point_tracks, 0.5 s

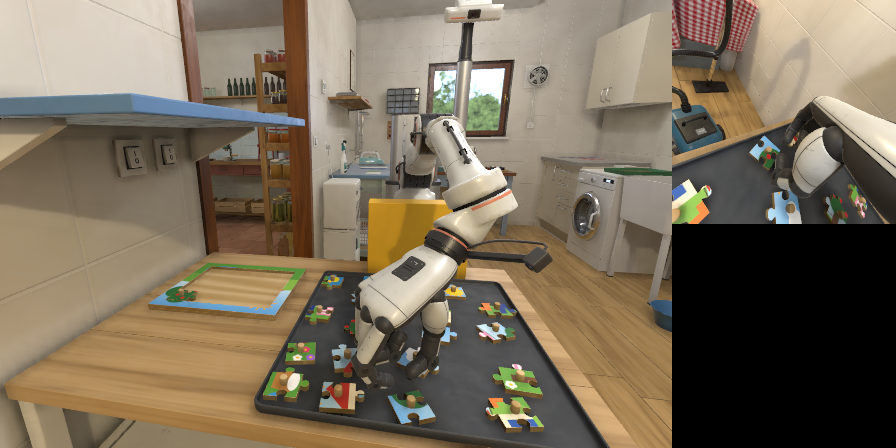R 87 226 473, -4 97 23, -90 6 -42, 10, tips 24 44 154, 25 89 157, 9 62 105, -14 57 93, -30 55 84. Base. Camera 377, -1 -97 -26
0: (403.9, 304.5, 0.445)
1: (404.8, 378.7, 0.479)
2: (387.5, 384.2, 0.466)
3: (0.024, 0.044, 0.154)
4: (0.025, 0.089, 0.157)
5: (0.009, 0.062, 0.105)
6: (-0.014, 0.057, 0.093)
7: (-0.030, 0.055, 0.084)
base: (0.000, 0.000, 0.000)

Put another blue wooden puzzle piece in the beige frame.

0: (414.1, 324.2, 0.434)
1: (411.9, 399.5, 0.466)
2: (399.4, 403.9, 0.457)
3: (0.024, 0.049, 0.154)
4: (0.026, 0.082, 0.157)
6: (-0.014, 0.058, 0.093)
